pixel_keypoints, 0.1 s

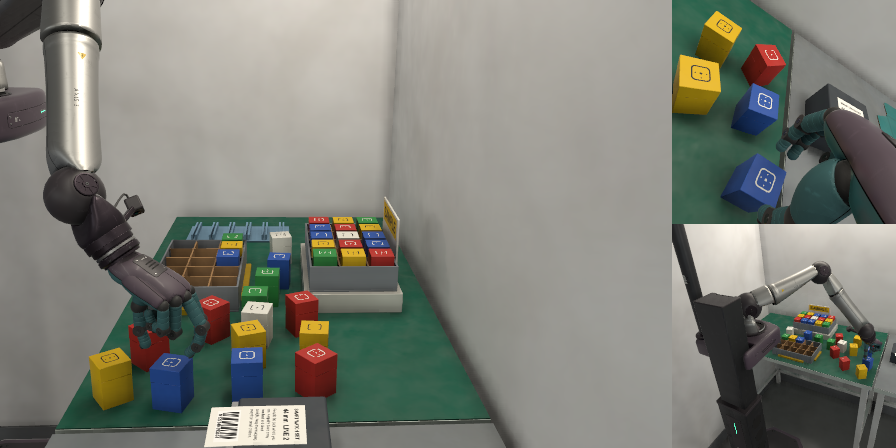R -234 165 877, -3 96 29, 98 8 -18, 55, tips 15 12 124, 24 82 125, 7 81 125, -10 40 66, -22 39 60. Base. Camera 520, 3 -96 -29

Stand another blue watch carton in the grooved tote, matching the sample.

R330558502308672502360682501t500500500i500500500m500501500r500500500l500500500 B500500500
